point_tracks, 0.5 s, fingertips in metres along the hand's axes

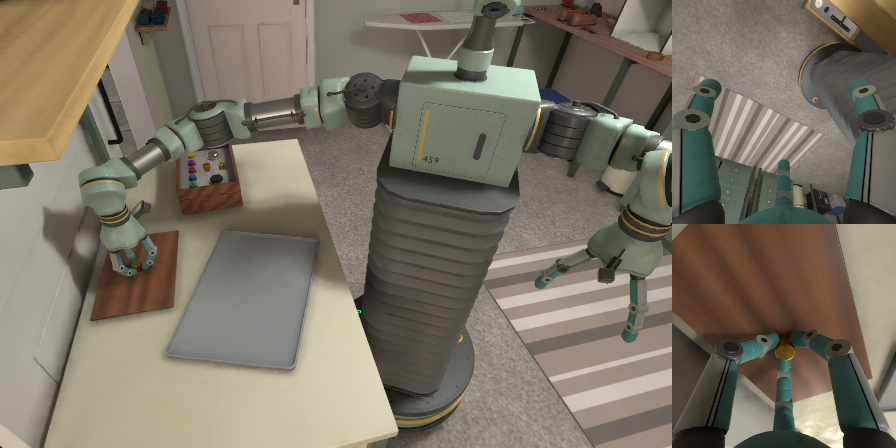R -492 101 976, -3 75 66, 70 49 -52, 17, tips 0 -15 146, 15 8 146, -15 8 147. L 439 119 676, -3 75 66, -96 -21 20, 142, tips 0 82 147, 71 -41 147, -71 -41 147. Base. Camera 764, 3 -75 -66
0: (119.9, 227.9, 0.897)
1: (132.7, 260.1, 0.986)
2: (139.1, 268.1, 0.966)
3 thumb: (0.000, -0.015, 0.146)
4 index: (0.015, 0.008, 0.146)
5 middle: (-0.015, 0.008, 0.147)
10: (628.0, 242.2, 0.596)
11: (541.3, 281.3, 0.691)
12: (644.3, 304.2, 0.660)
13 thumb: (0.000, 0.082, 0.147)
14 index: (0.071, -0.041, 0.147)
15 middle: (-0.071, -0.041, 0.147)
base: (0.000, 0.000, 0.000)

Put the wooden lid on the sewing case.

0: (117.9, 223.4, 0.889)
1: (132.5, 258.1, 0.973)
2: (136.0, 262.5, 0.962)
3 thumb: (0.000, 0.003, 0.136)
4 index: (-0.008, -0.004, 0.131)
5 middle: (0.008, -0.005, 0.131)
10: (627.9, 242.2, 0.596)
11: (541.2, 281.3, 0.691)
12: (644.2, 304.2, 0.660)
